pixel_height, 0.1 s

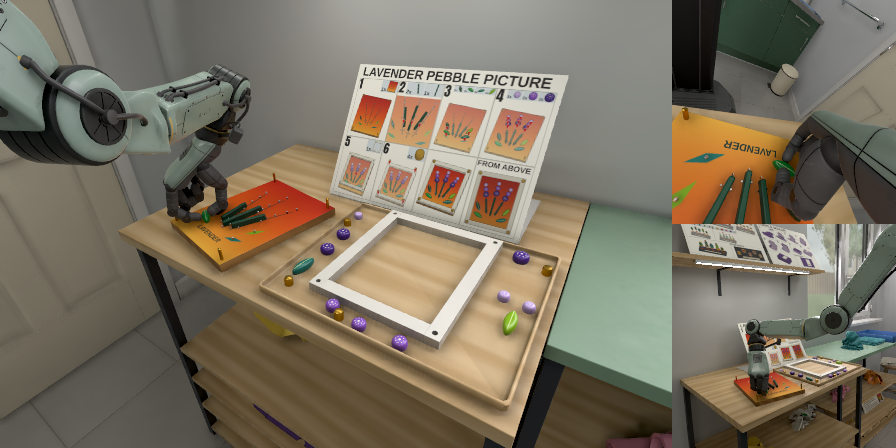R -294 390 691, 12 99 4, -94 12 -32, 4, tips 22 39 129, 24 72 131, 8 54 76, -13 51 67. Base. Camera 416, -3 52 85, 100 6 0

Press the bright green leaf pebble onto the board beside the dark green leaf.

R205217025500500500503t500498500i499503500m500500502r500500501 B500500500
